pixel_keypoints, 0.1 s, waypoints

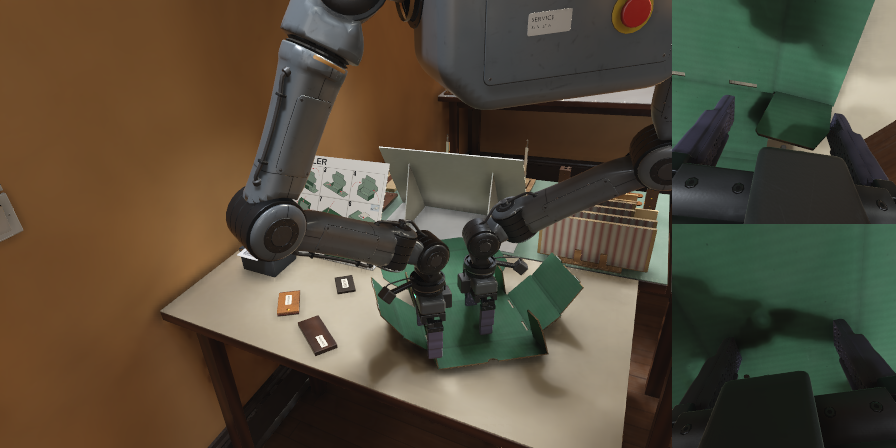R 333 212 1147, 11 87 48, -8 -47 88, 94. L 198 237 1041, 11 88 47, 7 46 -88, 94. Base. Camera 1565, -11 -87 -48

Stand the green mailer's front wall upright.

R642575502648661503632615502 L586574514594669516582618514 B500500500
